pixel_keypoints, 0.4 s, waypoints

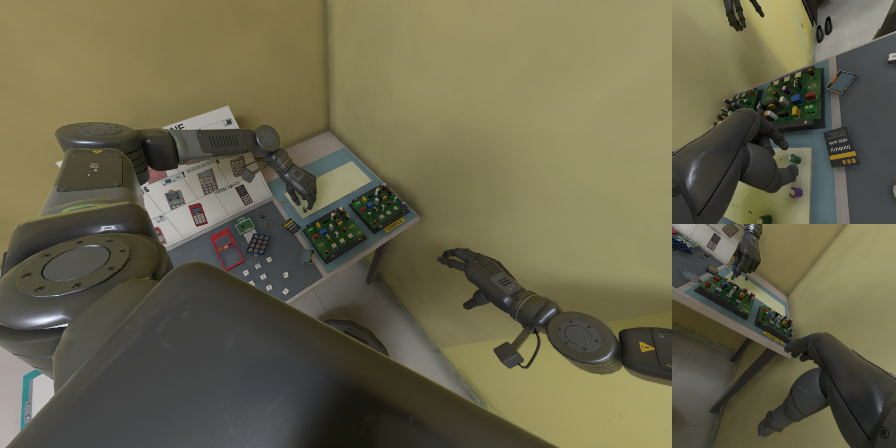R 281 135 527, -11 28 95, -37 -90 22, 96, tips 15 -12 123, 21 106 124, 4 106 125, -13 107 122, -28 104 102. L -104 -62 722, 0 54 84, -90 -37 24, 13, tips 15 -27 124, 15 -67 126, 7 -43 74, -10 -40 66, -21 -40 59. Base. Head 26 57. Camera 1424, 0 -53 -85

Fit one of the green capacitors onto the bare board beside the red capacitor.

R658581500 L461431502462467504472473501t500500500i500500500m500500500r500500500l500500499 B500500500
